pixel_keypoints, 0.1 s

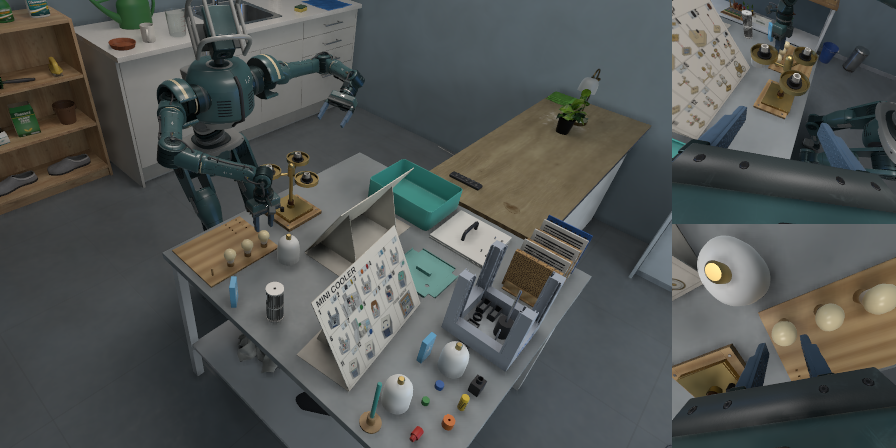R -259 5 1680, -9 76 64, -78 34 -52, 45. L -19 -423 1908, -48 85 -20, -84 -39 37, 99. Base. Camera 1193, 8 -77 -63

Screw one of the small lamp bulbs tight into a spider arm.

R427463502436497504419508501 B500500500
